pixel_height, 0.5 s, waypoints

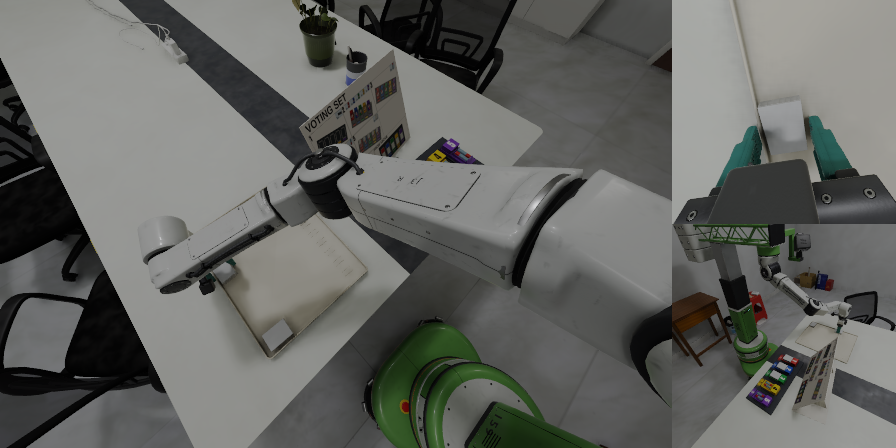R -323 623 151, 0 100 0, 71 0 70, 56. Base. Head -42 65. Camera 657, 0 91 42, 100 0 0

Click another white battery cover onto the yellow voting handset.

R221268027500500500477 B500500500 E500499
